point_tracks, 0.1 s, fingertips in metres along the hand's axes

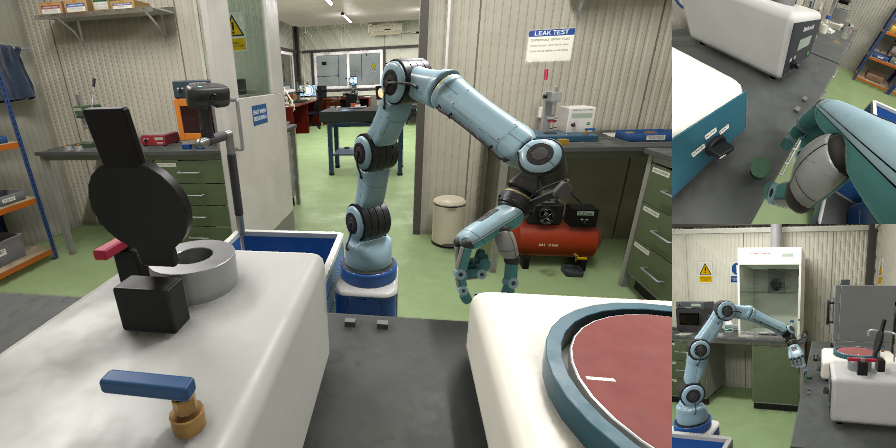R 270 125 707, 5 100 0, -100 5 -1, 33, tips 18 20 148, 18 91 149, 7 52 88, -12 48 79, -26 47 71. Camera 434, -4 -94 -35
0: (481.8, 225.9, 0.707)
1: (499.5, 291.7, 0.707)
2: (470.2, 293.1, 0.707)
3 thumb: (0.018, 0.020, 0.148)
4 index: (0.018, 0.091, 0.149)
5 middle: (0.007, 0.052, 0.088)
6 ring: (-0.012, 0.048, 0.079)
7 little: (-0.026, 0.047, 0.071)

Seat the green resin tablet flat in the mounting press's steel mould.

0: (481.9, 230.0, 0.701)
1: (499.9, 296.3, 0.701)
2: (470.5, 297.8, 0.701)
3 thumb: (0.018, 0.021, 0.148)
5 middle: (0.007, 0.052, 0.089)
7 little: (-0.025, 0.047, 0.071)
